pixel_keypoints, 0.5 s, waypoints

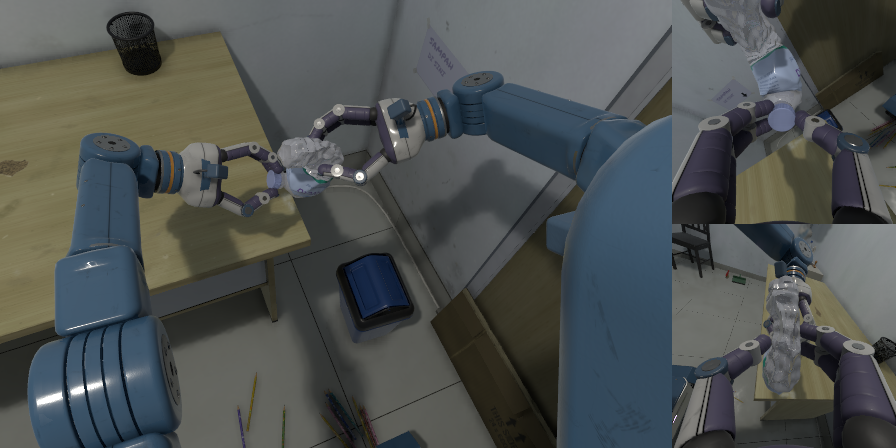R -19 -102 665, -95 29 9, -28 -95 14, 29, tips 0 -23 145, 12 23 146, -12 23 146. L -105 -69 726, 80 1 59, -6 100 5, 21, tips 0 19 144, 12 -19 145, -12 -20 146. Camera 1500, 9 -53 -85

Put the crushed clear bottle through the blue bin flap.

R570408485489441501486406487t500509497i500492497m500492498 L360423497438437483431427512t500473486i500520492m500522491
